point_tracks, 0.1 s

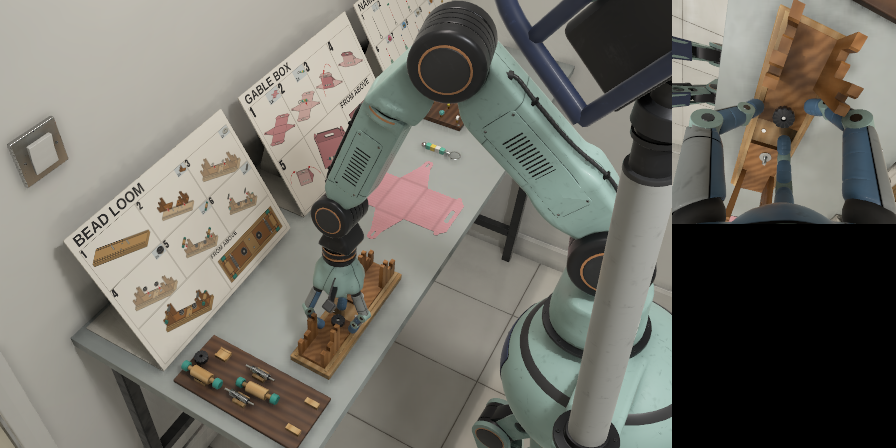R 4 174 1286, -1 79 61, -76 -41 51, 53, tips 0 -34 146, 30 17 146, -30 17 146. Base. Camera 1070, 0 -71 -71
0: (338.0, 268.2, 1.212)
1: (352.4, 325.8, 1.267)
2: (322.7, 307.2, 1.305)
3: (0.000, -0.034, 0.146)
4: (0.030, 0.017, 0.146)
5: (-0.030, 0.017, 0.146)
base: (0.000, 0.000, 0.000)

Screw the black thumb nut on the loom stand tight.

0: (338.1, 268.2, 1.212)
1: (350.8, 324.9, 1.269)
2: (324.2, 308.2, 1.302)
3: (0.000, -0.030, 0.146)
4: (0.026, 0.015, 0.146)
5: (-0.026, 0.015, 0.146)
